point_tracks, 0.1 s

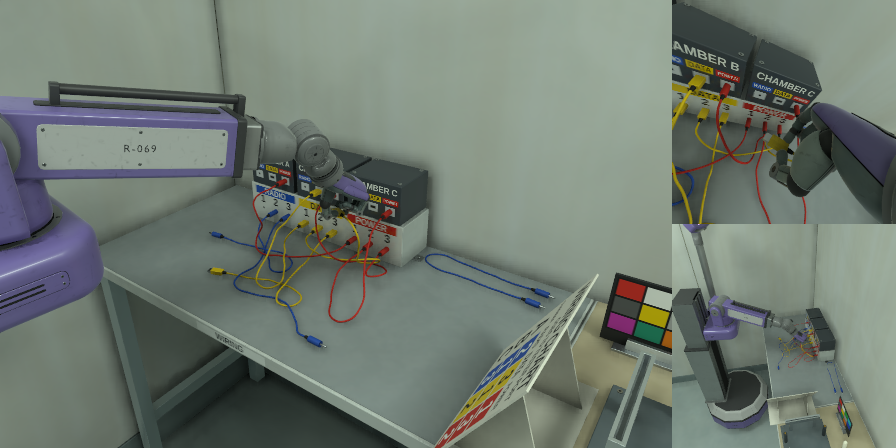R 9 -12 1128, -13 81 58, 85 -21 48, 0, tips 19 34 104, 18 61 104, 7 33 72, -8 29 65, -17 31 58. Base. Camera 1423, -2 -89 -46
0: (347.6, 167.3, 1.059)
1: (335.5, 218.1, 1.124)
2: (343.6, 216.1, 1.133)
3: (0.019, 0.034, 0.104)
4: (0.018, 0.061, 0.104)
5: (0.007, 0.033, 0.072)
6: (-0.008, 0.029, 0.065)
7: (-0.017, 0.031, 0.058)
base: (0.000, 0.000, 0.000)

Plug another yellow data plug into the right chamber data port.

0: (348.1, 167.0, 1.066)
1: (337.3, 215.3, 1.138)
2: (346.5, 214.4, 1.143)
3: (0.019, 0.041, 0.102)
4: (0.019, 0.055, 0.101)
6: (-0.009, 0.029, 0.064)
7: (-0.017, 0.031, 0.059)
